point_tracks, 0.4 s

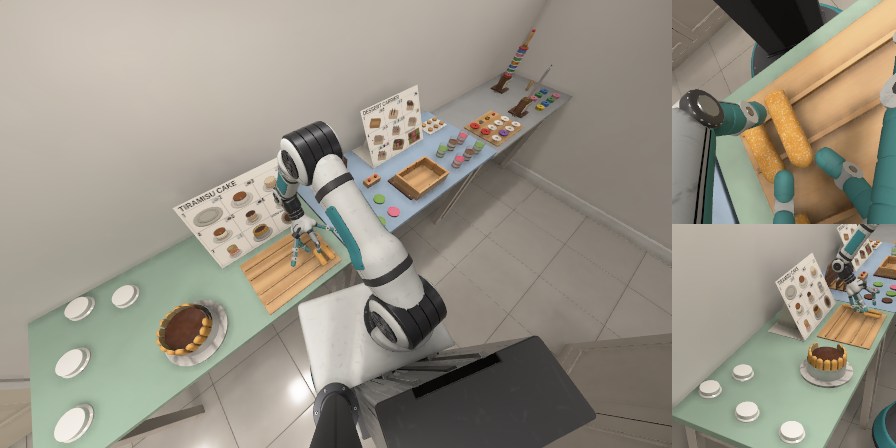R -86 97 912, 40 84 37, -48 -15 86, 56, tips 0 -36 146, 111 -36 131, 21 29 146, -21 29 146, -113 -37 129. Base. Camera 888, 0 -54 -84
0: (300.4, 222.0, 0.867)
1: (317.8, 249.1, 0.879)
2: (310.4, 244.6, 0.944)
3: (0.000, -0.036, 0.146)
4: (0.111, -0.036, 0.131)
5: (0.021, 0.029, 0.146)
6: (-0.021, 0.029, 0.146)
7: (-0.113, -0.037, 0.129)
base: (0.000, 0.000, 0.000)

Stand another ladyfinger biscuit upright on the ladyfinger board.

0: (302.9, 226.1, 0.876)
1: (318.8, 253.7, 0.886)
2: (312.1, 248.3, 0.953)
4: (0.113, -0.037, 0.129)
7: (-0.113, -0.037, 0.128)
